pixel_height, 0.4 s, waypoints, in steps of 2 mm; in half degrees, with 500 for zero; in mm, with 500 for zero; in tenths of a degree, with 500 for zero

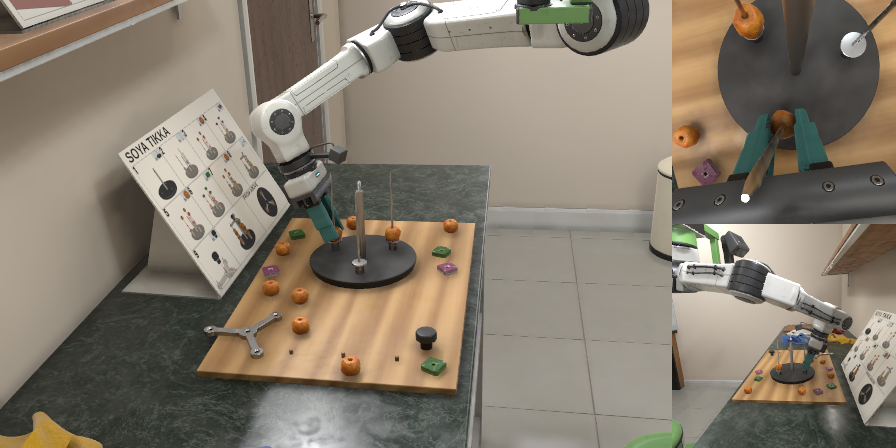R -44 607 1338, 38 92 -11, -27 -1 -96, 25. Base. Camera 1494, -2 41 91, 100 6 0

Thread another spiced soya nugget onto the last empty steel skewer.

R331229444500500500514 B500500500
